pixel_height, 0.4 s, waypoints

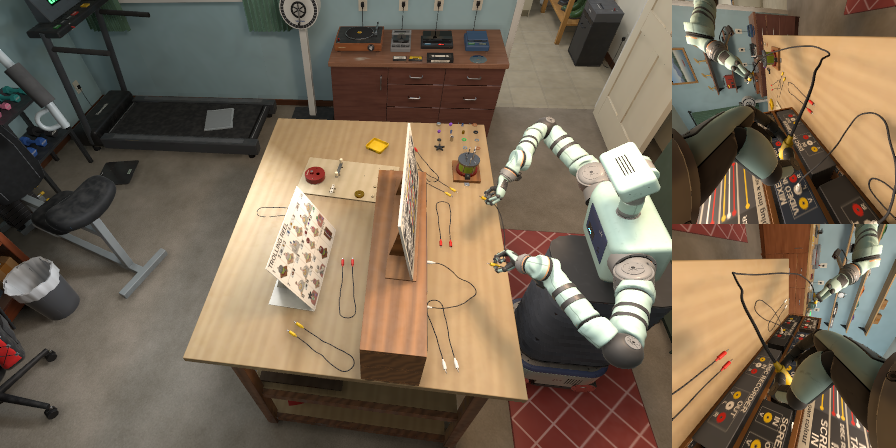R 525 1196 1125, -70 71 10, -15 0 -99, 3, tips 14 28 90, 15 48 91, 5 38 53. L 481 1197 810, -70 71 9, -14 -1 -99, 2, tips 15 -28 90, 16 -48 92, 5 -38 53. Base. Camera 1413, -5 76 65, 100 6 0

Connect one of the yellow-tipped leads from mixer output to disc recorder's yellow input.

R480200210500500499497t500505498i501495497m500500500 L488265209500500499498t500496498i500504498m500500500 B594523499
